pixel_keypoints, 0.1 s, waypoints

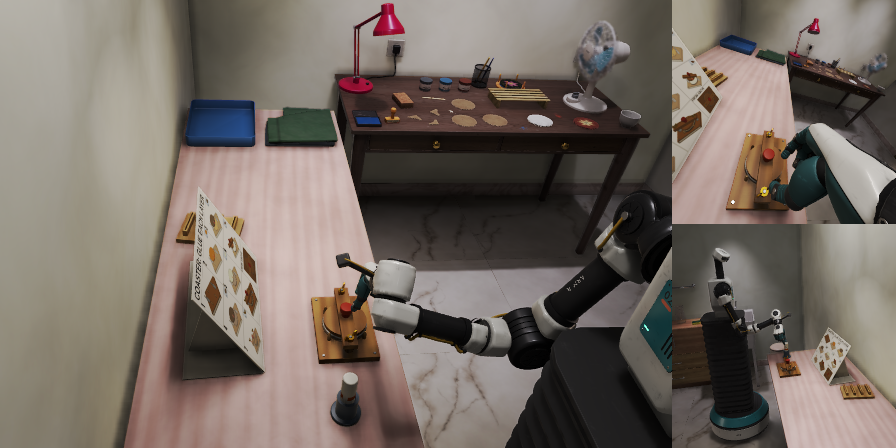R 47 167 1246, -37 68 64, 21 -61 77, 22, tips 15 21 124, 15 73 125, 6 44 74, -10 40 66, -22 40 59. Base. Camera 1079, 8 -79 -61

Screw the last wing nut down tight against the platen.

R542559499518616501521600497t501500500i500500500m500500499r500500500l500500500 B500500500
